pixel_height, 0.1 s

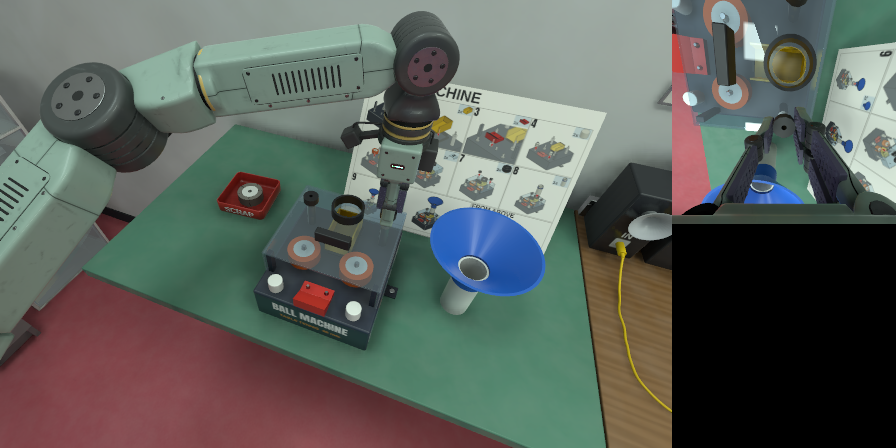R 100 397 389, 0 100 0, 26 0 97, 25. Base. Camera 556, 2 75 67, 100 -3 0

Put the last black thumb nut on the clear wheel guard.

R388210154500500500475 B500500500
